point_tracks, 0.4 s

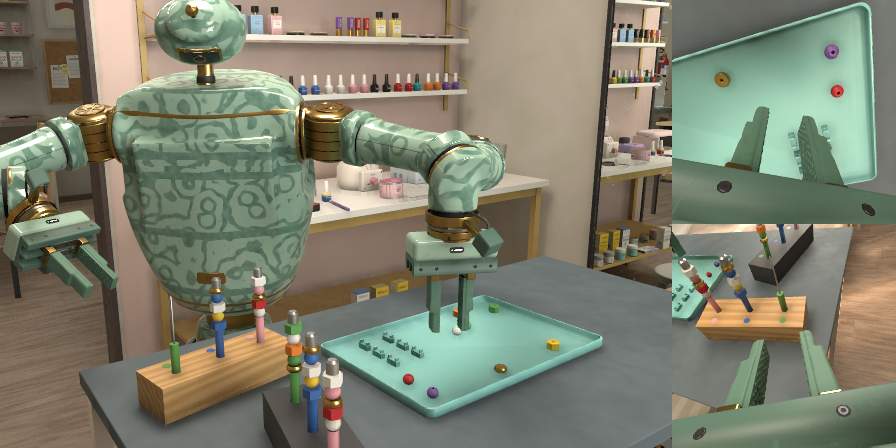R -316 77 850, 74 58 -34, -53 19 -83, 30. L 152 130 866, 1 97 25, -99 4 -12, 29. Base. Camera 410, -1 -97 -23
0: (41.9, 228.4, 0.891)
1: (110.7, 276.6, 0.871)
2: (79.1, 286.7, 0.830)
10: (450.6, 233.8, 0.837)
11: (430.1, 321.0, 0.864)
12: (465.3, 318.8, 0.869)
base: (0.000, 0.000, 0.000)

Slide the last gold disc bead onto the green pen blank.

0: (42.1, 228.5, 0.891)
1: (110.8, 276.6, 0.871)
2: (79.3, 286.8, 0.830)
10: (501.2, 256.5, 0.853)
11: (482.1, 343.4, 0.874)
12: (512.6, 337.7, 0.890)
